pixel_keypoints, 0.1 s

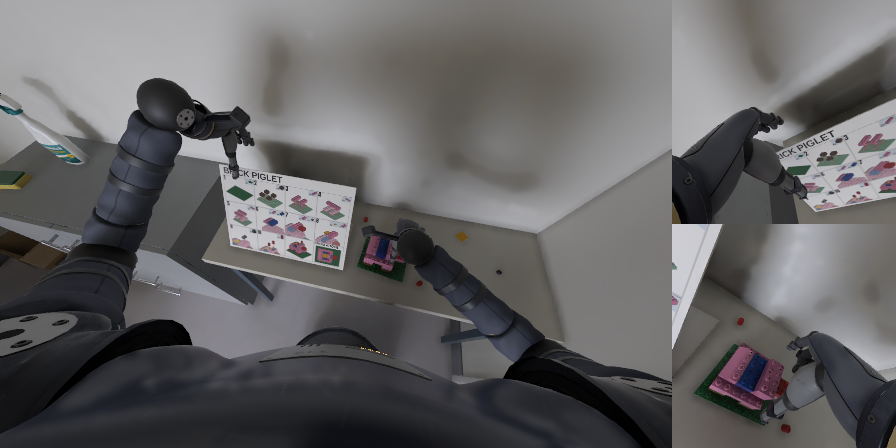R 184 58 683, 0 51 86, 34 -81 48, 72, tips 15 -12 123, 15 106 124, 6 44 74, -10 41 66, -21 39 60. L -237 -170 568, 0 52 85, -9 85 -52, 96, tips 15 12 123, 21 -106 124, 4 -106 125, -13 -107 122, -28 -104 102. Base. Camera 1507, 0 -52 -85

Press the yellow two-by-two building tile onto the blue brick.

R574492481560541487565506481t500508501i500487500m500500501r500500500l501500499 L386332500 B500500500
